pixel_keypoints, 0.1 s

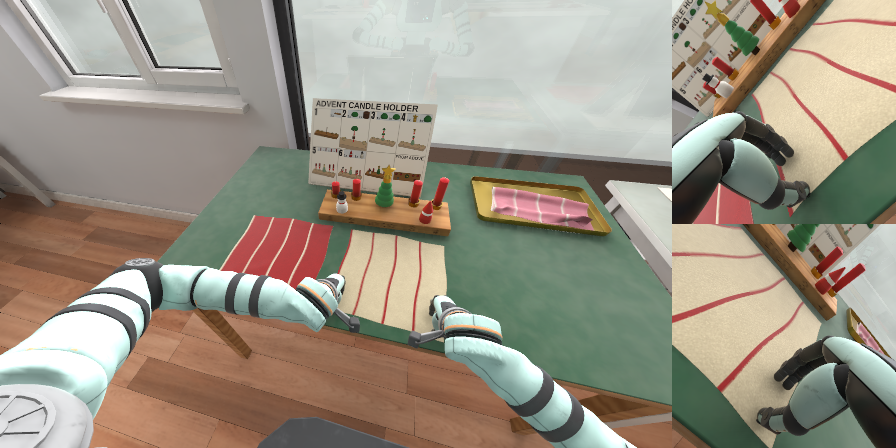R 225 224 570, 4 68 73, 25 -72 65, 31, tips 12 16 104, 18 60 106, 3 61 105. L 3 187 617, 5 67 74, -25 73 -64, 29, tips 13 -19 105, 18 -60 105, 4 -60 105. Base. Head 15 38. Camera 587, -4 -69 -72

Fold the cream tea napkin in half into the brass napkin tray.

R611609506596659510596630502t500502500i500499499m500500500 L497575504499619515501604493t501482496i499511498m500506498 B500500500 E501500
